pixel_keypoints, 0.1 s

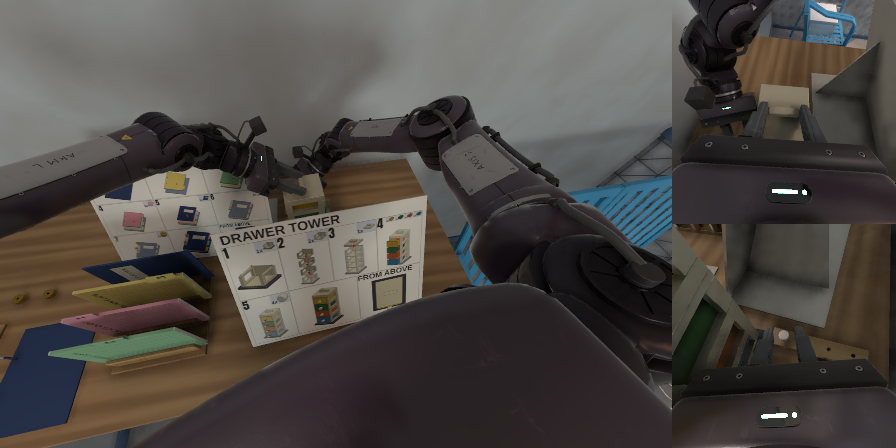R -140 -74 775, -64 69 34, -50 -71 48, 28. L -89 -99 598, 75 22 63, 22 81 -55, 43. Base. Camera 649, 0 -56 -83

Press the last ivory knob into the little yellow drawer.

R476426513455475515450462509 L415412506464452511460427502 B500500500
